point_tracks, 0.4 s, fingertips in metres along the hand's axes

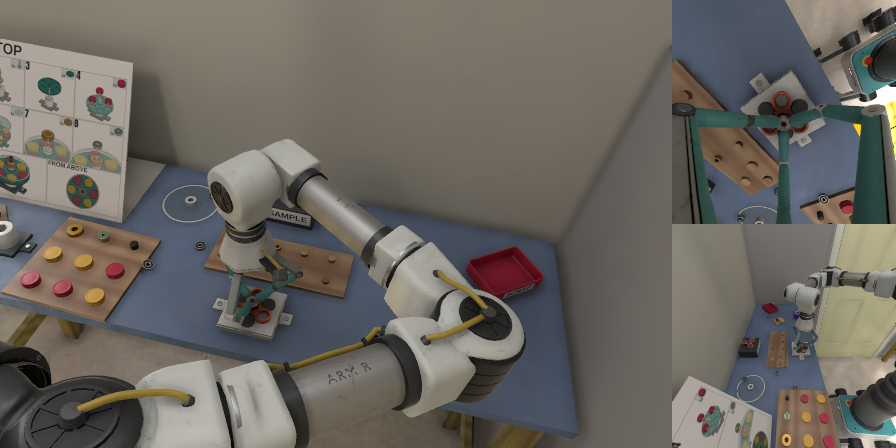R -148 149 912, -7 69 72, -97 11 -20, 14, tips 0 -12 167, 12 7 167, -12 7 168. Base. Camera 1573, 8 -71 -70
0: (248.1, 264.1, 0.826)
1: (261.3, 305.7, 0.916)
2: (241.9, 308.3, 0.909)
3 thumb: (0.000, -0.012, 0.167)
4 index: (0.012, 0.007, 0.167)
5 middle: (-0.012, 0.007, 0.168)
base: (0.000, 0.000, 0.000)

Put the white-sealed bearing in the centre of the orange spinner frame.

0: (248.6, 264.1, 0.830)
1: (256.8, 307.4, 0.916)
2: (245.4, 308.9, 0.912)
3 thumb: (0.000, -0.003, 0.162)
4 index: (0.001, 0.001, 0.160)
5 middle: (0.000, 0.000, 0.161)
